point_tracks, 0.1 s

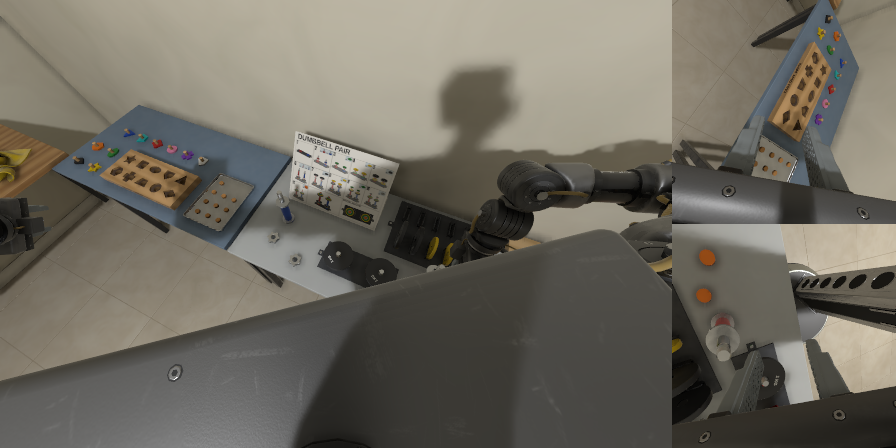R 310 144 596, -15 73 66, -36 58 -73, 44. L -708 -12 537, -43 -16 89, 6 -99 -15, 40. Base. Head -14 62. Camera 861, 0 -47 -88
0: (477.4, 247.2, 0.516)
1: (451.5, 268.3, 0.619)
2: (451.9, 286.7, 0.572)
10: (-6.8, 226.7, 0.430)
11: (37.8, 205.4, 0.532)
12: (41.3, 230.2, 0.541)
base: (0.000, 0.000, 0.000)
head: (-0.241, 1.080)

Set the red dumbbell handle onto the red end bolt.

0: (475.0, 242.2, 0.518)
1: (450.5, 260.9, 0.626)
2: (453.4, 280.7, 0.582)
10: (-6.9, 226.7, 0.430)
11: (37.7, 205.5, 0.532)
12: (41.3, 230.3, 0.541)
